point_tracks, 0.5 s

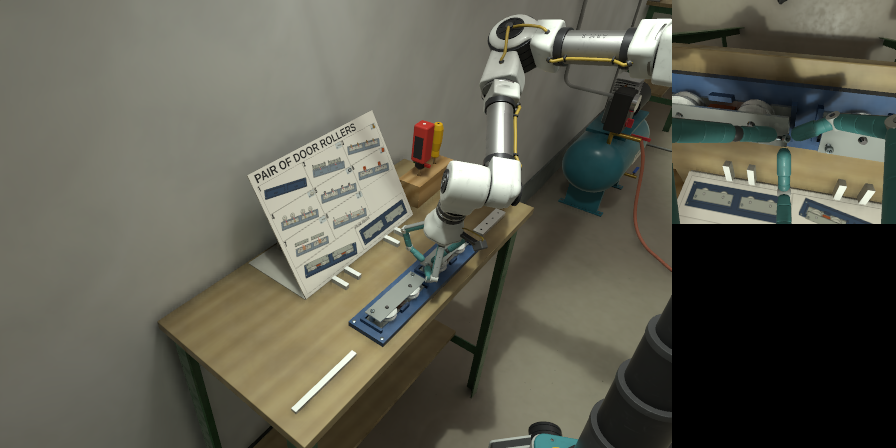R 204 104 1160, -11 61 78, -92 24 -32, 18, tips 0 -15 168, 14 7 168, -13 8 168. Base. Camera 801, -1 -80 -60
0: (437.9, 237.4, 1.066)
1: (430.9, 265.8, 1.166)
2: (416.7, 270.3, 1.154)
3: (0.000, -0.015, 0.168)
4: (0.014, 0.007, 0.168)
5: (-0.013, 0.008, 0.168)
base: (0.000, 0.000, 0.000)

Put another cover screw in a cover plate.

0: (439.6, 244.7, 1.059)
1: (429.7, 265.4, 1.168)
2: (416.4, 271.8, 1.155)
4: (0.014, 0.008, 0.168)
5: (-0.014, 0.007, 0.168)
